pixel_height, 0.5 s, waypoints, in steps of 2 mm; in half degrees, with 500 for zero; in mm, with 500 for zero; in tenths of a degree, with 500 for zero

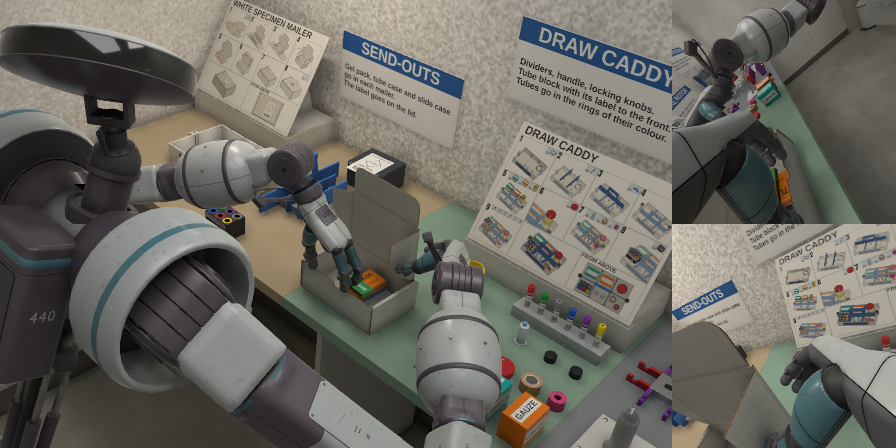R 245 984 1331, -53 58 61, 76 0 65, 70, tips 21 12 153, 30 103 155, 5 103 154. L 57 1019 1319, 10 99 9, -75 1 66, 78, tips 20 -8 153, 30 -107 155, 6 -107 154. Base. Camera 1963, 4 56 83, 100 -7 0

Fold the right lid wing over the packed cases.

R419246488500524500502t503499501i500500500m500500500 L329275466499500500485t502493500i500502500m500502500 B500500500
